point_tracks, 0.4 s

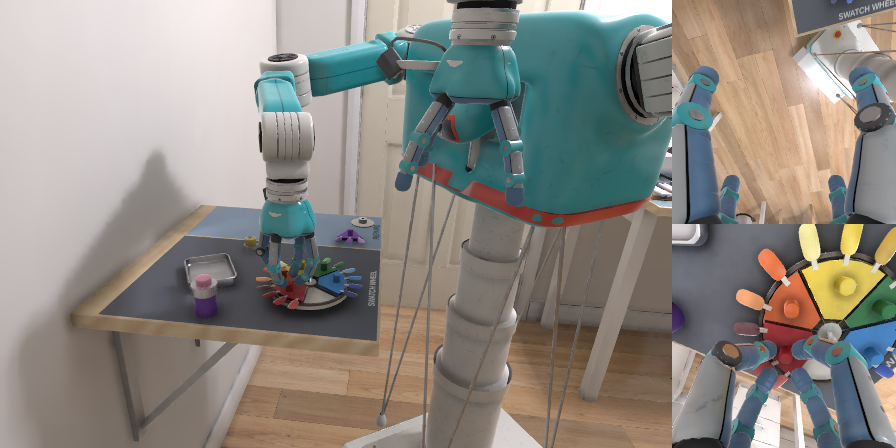R -75 80 670, -3 94 35, 93 15 -32, 23, tips 0 -18 123, 18 0 123, 0 18 124, -17 0 123. L 134 -53 456, -2 92 39, -41 -36 84, 126, tips 0 73 123, 73 0 123, 0 -73 123, -73 0 123. Base. Camera 383, 3 -93 -38
0: (286.1, 200.7, 0.628)
1: (274.8, 271.7, 0.677)
2: (299.5, 276.9, 0.663)
3: (0.000, -0.018, 0.123)
4: (0.018, 0.000, 0.123)
5: (0.000, 0.018, 0.124)
6: (-0.017, 0.000, 0.123)
10: (478.8, 50.6, 0.410)
11: (421.3, 156.6, 0.517)
12: (513.9, 193.4, 0.395)
13: (0.000, 0.073, 0.123)
14: (0.073, 0.000, 0.123)
15: (0.000, -0.073, 0.123)
16: (-0.073, 0.000, 0.123)
base: (0.000, 0.000, 0.000)

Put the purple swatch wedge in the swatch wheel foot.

0: (285.4, 161.5, 0.605)
1: (273.8, 237.9, 0.654)
2: (299.1, 242.5, 0.640)
4: (0.018, 0.000, 0.124)
5: (0.000, 0.017, 0.123)
6: (-0.018, 0.000, 0.123)
10: (478.8, 50.5, 0.410)
11: (421.3, 156.5, 0.517)
12: (513.9, 193.2, 0.395)
